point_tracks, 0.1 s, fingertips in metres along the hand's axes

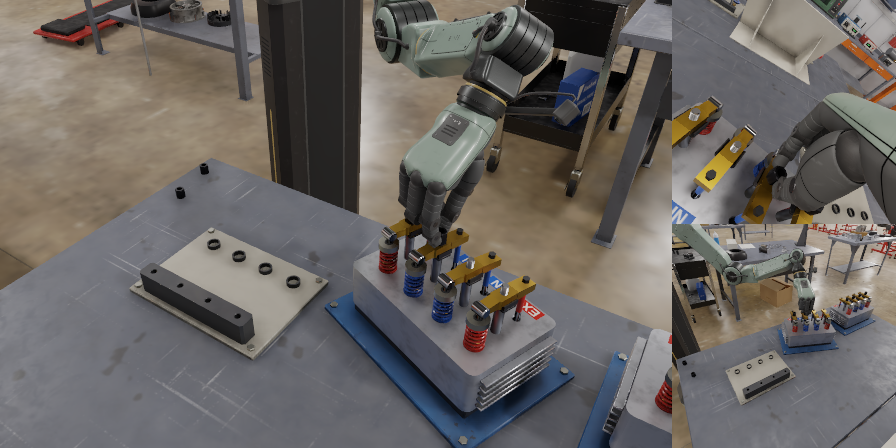R 141 8 820, -2 81 59, -77 36 -52, 1, tips 13 42 149, 25 70 149, 9 54 84, -13 51 74. Base. Camera 703, -1 -79 -61
0: (450.0, 151.9, 0.749)
1: (443.5, 226.1, 0.825)
2: (432.8, 231.8, 0.814)
3 thumb: (0.013, 0.042, 0.149)
4 index: (0.025, 0.070, 0.149)
5 middle: (0.009, 0.054, 0.084)
6 ring: (-0.013, 0.051, 0.074)
base: (0.000, 0.000, 0.000)

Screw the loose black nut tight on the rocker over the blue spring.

0: (450.2, 151.7, 0.748)
1: (443.5, 226.1, 0.824)
2: (433.4, 231.5, 0.814)
3 thumb: (0.023, 0.051, 0.147)
4 index: (0.023, 0.063, 0.148)
5 middle: (0.009, 0.054, 0.083)
6 ring: (-0.013, 0.051, 0.073)
